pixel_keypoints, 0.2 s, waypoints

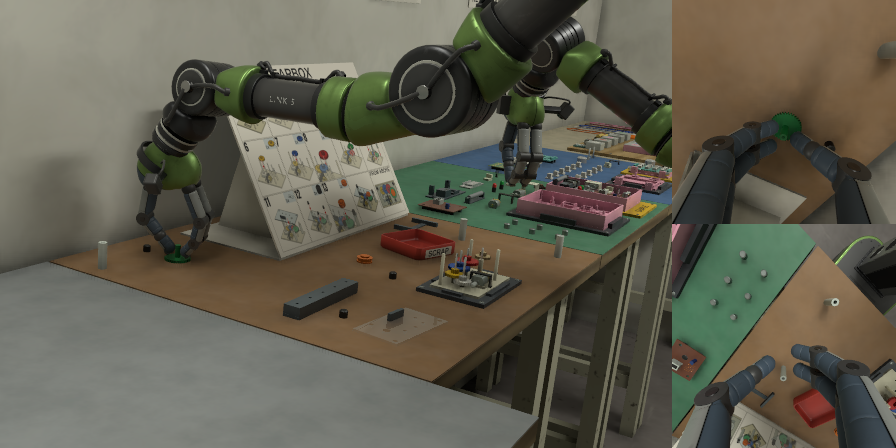R 302 -83 1530, -8 97 25, 24 26 -93, 18, tips 0 -18 146, 12 16 146, -12 17 147. L -225 28 1297, 6 94 35, -98 -2 22, 13, tips 0 15 145, 12 -14 147, -12 -14 147. Base. Camera 391, 9 -96 -25

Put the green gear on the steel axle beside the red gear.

R686320500671422502682429498t500500500i500500500m500499500 L333409500335529499350529501t500497501i500505500m500504500 B500500500
